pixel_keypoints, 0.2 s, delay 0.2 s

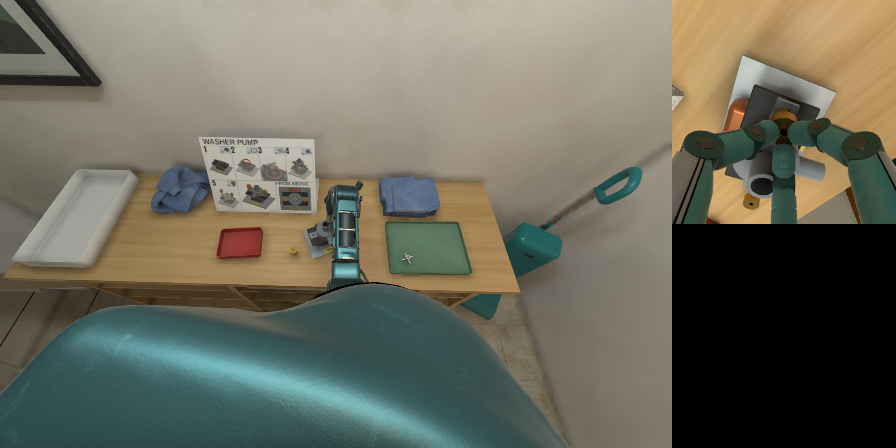R 10 -14 897, 0 50 87, 21 85 -49, 10, tips 0 -14 153, 11 7 152, -11 7 153. Base. Camera 885, 0 -50 -87

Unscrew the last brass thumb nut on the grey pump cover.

R502467510498491506505498512t500501499i501501501m500500500 B500500500
